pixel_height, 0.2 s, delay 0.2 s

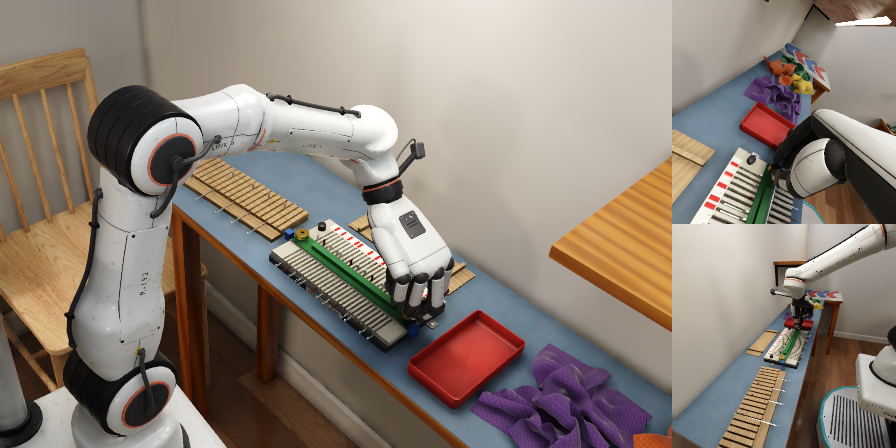R 199 868 893, 0 100 1, 64 0 -76, 9, tips 22 51 177, 33 81 178, 9 82 178, -14 57 94, -30 55 85. Base. Camera 936, 5 62 78, 100 -8 0

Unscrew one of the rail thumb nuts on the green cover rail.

R411300068499606501501t500500500i500500500m500500500r500500500l500500500 B500500500
